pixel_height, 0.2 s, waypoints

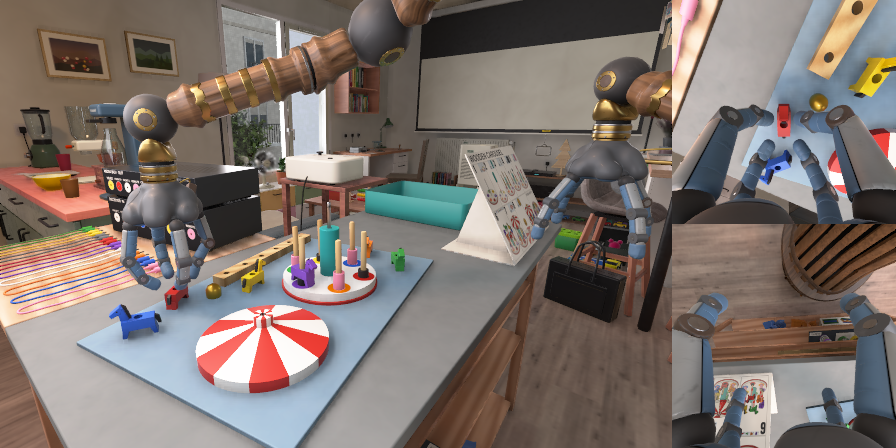R 517 216 682, 0 100 0, -100 0 -3, 195, tips 0 -110 179, 109 0 179, 0 109 179, -109 0 179. L -309 278 613, 0 100 0, 75 0 66, 47, tips 0 33 179, 33 0 179, 0 -34 179, -33 0 178. Base. Camera 346, 0 28 96, 100 0 0

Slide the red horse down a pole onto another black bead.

R590230130500500500500 L175288040500499499499i500499500m500500500r501500500 B499500500
